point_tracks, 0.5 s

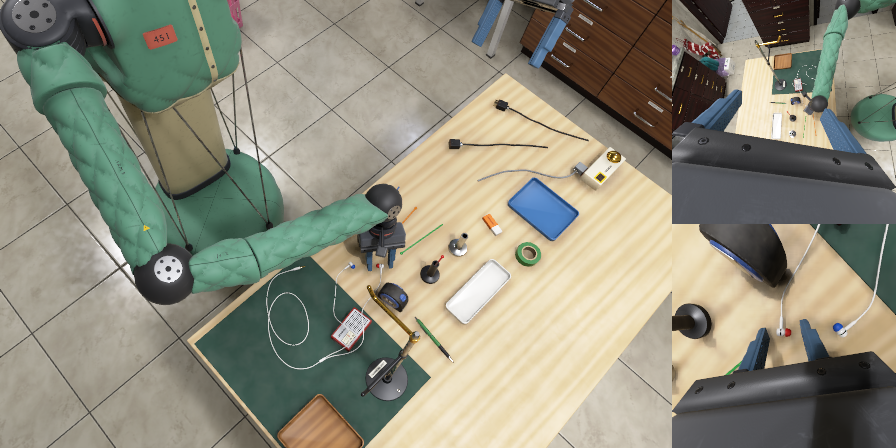R 113 103 1378, 2 73 68, -99 12 -10, 44. L 277 -285 870, -40 86 31, -56 -50 66, 110. Camera 1292, 4 -44 -90
0: (380.7, 229.4, 1.296)
1: (391.1, 261.5, 1.382)
2: (366.7, 264.7, 1.375)
10: (544.9, -27.6, 0.832)
11: (476.5, 36.1, 0.913)
12: (538.5, 59.0, 0.827)

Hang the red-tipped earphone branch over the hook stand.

0: (380.4, 229.6, 1.296)
1: (382.5, 262.9, 1.379)
2: (374.7, 263.9, 1.377)
10: (544.8, -27.6, 0.832)
11: (476.5, 36.1, 0.913)
12: (538.5, 59.0, 0.827)
